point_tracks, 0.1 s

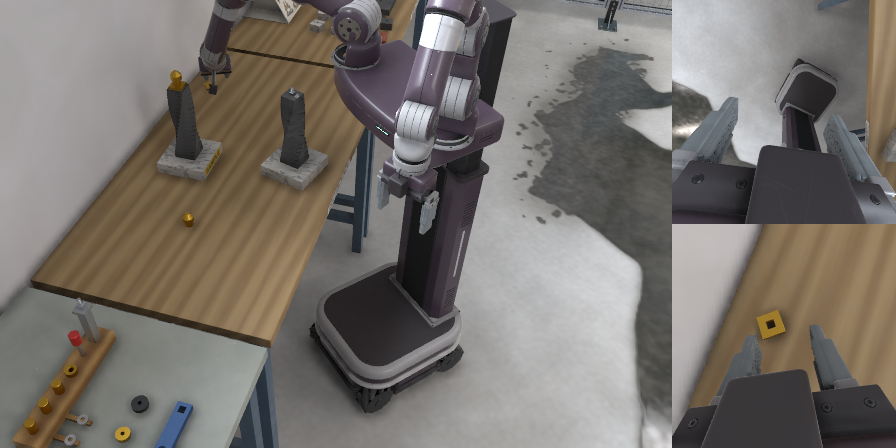R -386 -484 2102, -14 6 99, 98 -14 15, 54. L 136 -21 1301, -2 71 70, -76 -47 45, 94. Base. Camera 1224, 2 -71 -71
0: (213.7, 61.6, 1.983)
1: (203.7, 74.2, 2.096)
2: (226.8, 71.9, 2.107)
10: (409.4, 166.1, 1.217)
11: (380.6, 199.4, 1.327)
12: (426.5, 226.0, 1.276)
base: (0.000, 0.000, 0.000)

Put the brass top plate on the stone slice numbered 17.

0: (212.9, 64.6, 2.021)
1: (199.5, 78.0, 2.128)
2: (221.9, 74.2, 2.146)
10: (409.3, 165.9, 1.217)
11: (380.5, 199.3, 1.327)
12: (426.4, 225.9, 1.276)
